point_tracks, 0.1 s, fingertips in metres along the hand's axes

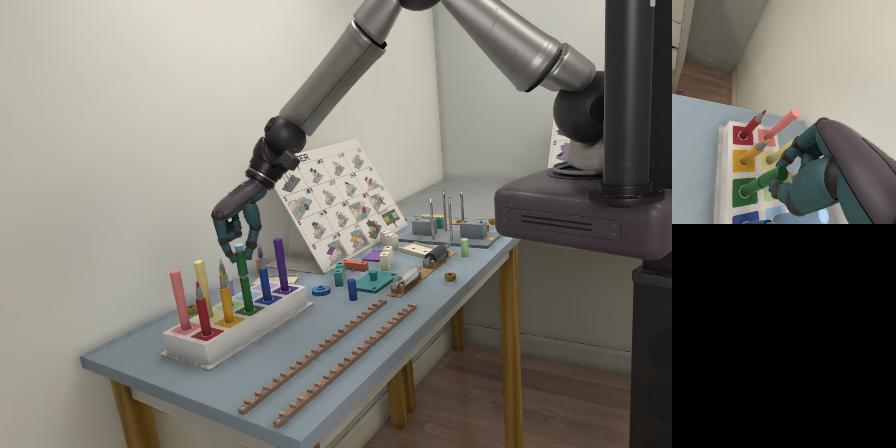R -177 56 941, 7 97 22, -92 15 -37, 3, tips 16 34 124, 17 59 125, 7 45 63, -10 43 56, -22 41 51. Base. Camera 420, -11 -96 -25
0: (231.2, 188.9, 0.915)
1: (245.0, 252.2, 0.946)
2: (232.5, 254.4, 0.937)
3 thumb: (0.016, 0.034, 0.124)
4 index: (0.017, 0.059, 0.125)
5 middle: (0.007, 0.045, 0.063)
6 ring: (-0.010, 0.043, 0.056)
7 little: (-0.022, 0.041, 0.051)
base: (0.000, 0.000, 0.000)

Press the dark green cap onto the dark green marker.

0: (232.5, 195.9, 0.919)
1: (245.3, 258.9, 0.948)
2: (234.6, 260.8, 0.941)
3 thumb: (0.020, 0.060, 0.113)
4 index: (0.020, 0.033, 0.113)
5 middle: (0.006, 0.045, 0.063)
